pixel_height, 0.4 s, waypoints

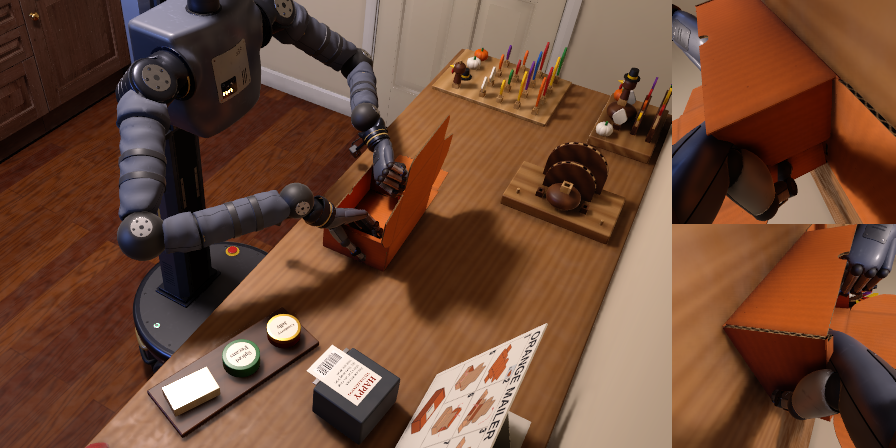R 120 1090 1076, 54 74 -39, 51 8 86, 12, tips 13 38 125, 21 68 124, 4 63 123, -13 65 121, -28 86 110. L 243 1064 1267, 84 39 -37, 43 -6 90, 0, tips 18 -36 106, 20 -50 106, 6 -45 63, -10 -43 56, -22 -42 51. Base. Camera 1118, 4 68 73, 100 -6 0

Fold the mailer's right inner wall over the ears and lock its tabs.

R363254024500500500488t504518494i500501500m500500501r500500500l500501500 L412192050501500501500t499481489i504518484m500500500r500501500l500500500
